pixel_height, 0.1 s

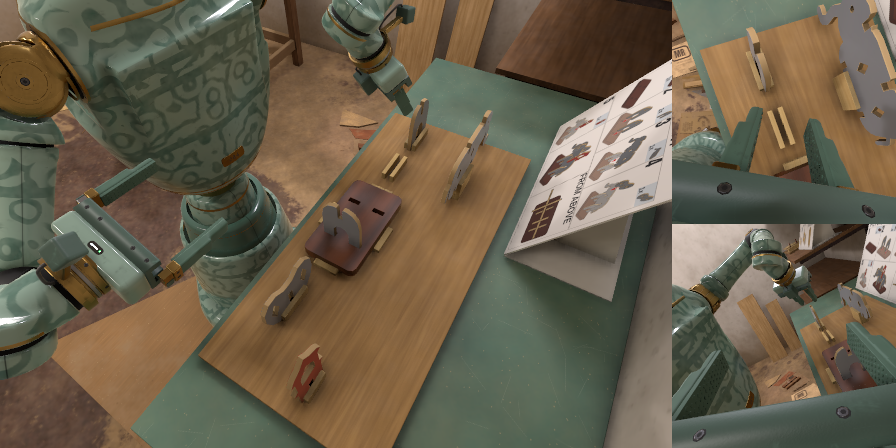R -204 364 310, 60 7 80, 76 26 -59, 110. L 97 490 647, 42 89 20, 44 -1 -90, 40. Camera 681, -4 81 59, 100 5 0

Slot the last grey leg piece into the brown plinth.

R180198318 L408094181500482500500
